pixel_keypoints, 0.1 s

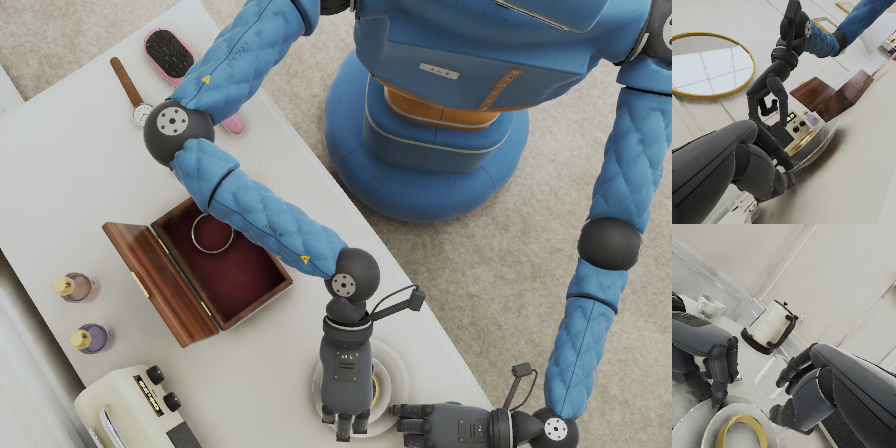R 23 263 951, -3 57 82, -7 82 -57, 23, tips 17 27 124, 25 67 125, 6 67 125, -13 40 66. L 98 292 1023, -70 15 70, 72 16 68, 0, tips 16 -39 123, 24 -53 125, 6 -45 65, -13 -42 57. Camera 1078, 0 -15 -99

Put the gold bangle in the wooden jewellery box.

R525734500521763498519803501t500500500i500500500m500500500r500501499 L628791501567784501559784501t501494498i499506497m500500500r500500500
